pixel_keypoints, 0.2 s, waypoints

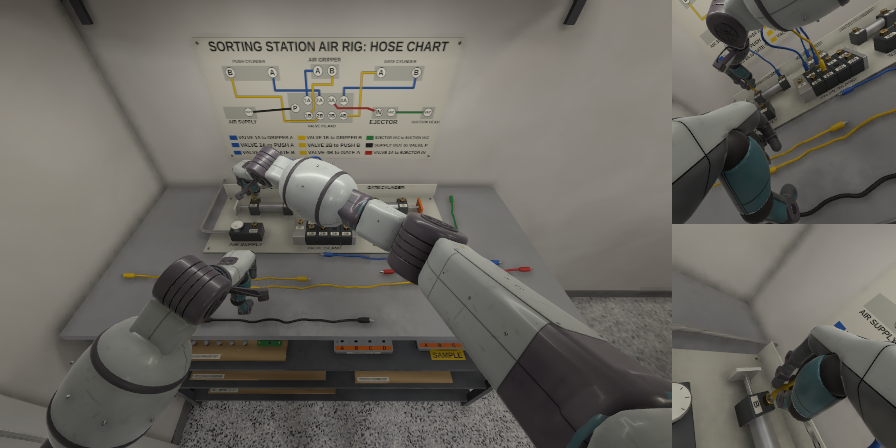R -286 -113 917, -5 45 89, -69 -66 29, 0, tips 20 50 152, 35 70 156, 8 61 152. L -209 162 654, 0 67 74, 10 74 -67, 35, tips 23 -20 140, 23 -96 142, 9 -54 93. Base. Head 0 45. Camera 665, 0 -71 -71

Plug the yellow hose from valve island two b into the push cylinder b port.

R408417500419452500415447500t503516494i496487495m500496498 L401556501413614497416580504t499500500i500499500m500500500 B500500500
